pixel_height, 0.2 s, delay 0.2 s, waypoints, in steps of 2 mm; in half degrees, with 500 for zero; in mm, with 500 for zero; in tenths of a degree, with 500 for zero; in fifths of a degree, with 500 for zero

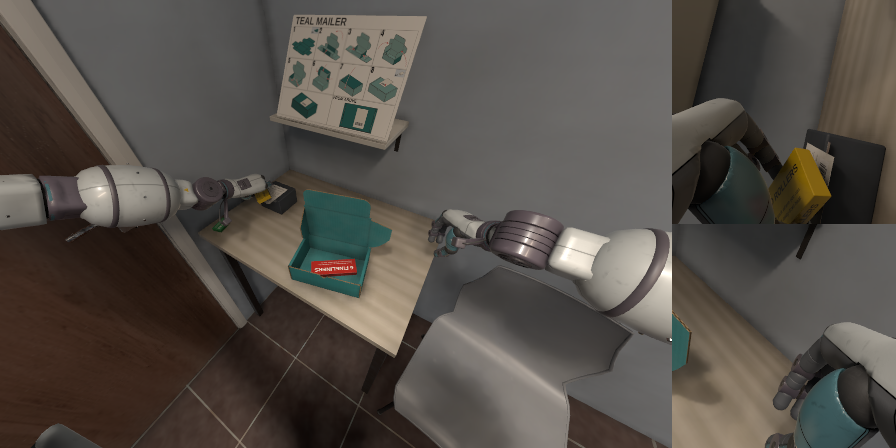R 287 488 416, -13 98 18, 7 -17 98, 26, tips 21 35 153, 30 81 155, 6 81 154. L -307 529 741, -9 67 74, -87 31 -39, 31, tips 21 -22 153, 22 -92 155, 9 -55 79. Base. Head 18 44. Camera 1423, 0 70 72, 100 0 0

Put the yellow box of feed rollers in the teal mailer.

R437244470501500499501t500500500i500500500m500501500 L258189450501500498485t501488498i502512498m500500500 B436516500 E499501
